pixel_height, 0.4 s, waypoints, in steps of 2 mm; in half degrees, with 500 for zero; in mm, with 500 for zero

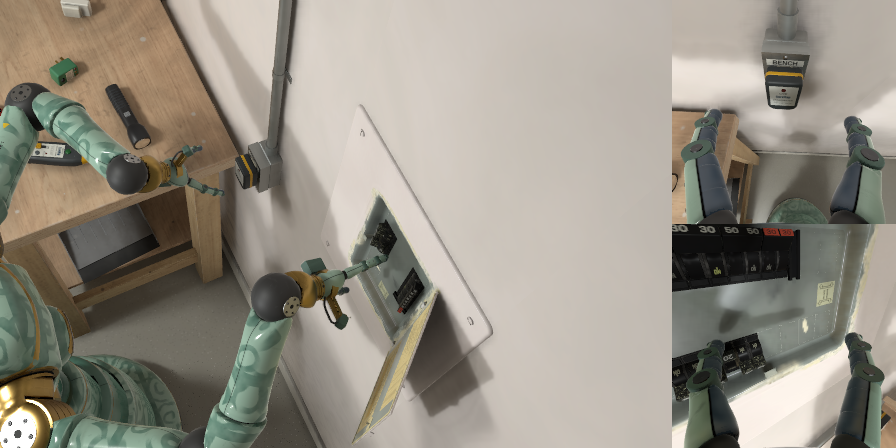R 173 1043 374, 77 51 39, -45 86 -23, 83, tips 0 -50 96, 0 49 97. L -77 1233 632, 74 56 38, 46 1 -89, 83, tips 0 50 96, 0 -49 96. Camera 2383, 12 91 40, 99 -13 0

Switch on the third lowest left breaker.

R363268667500500500500 L208169575t500501500i500500500
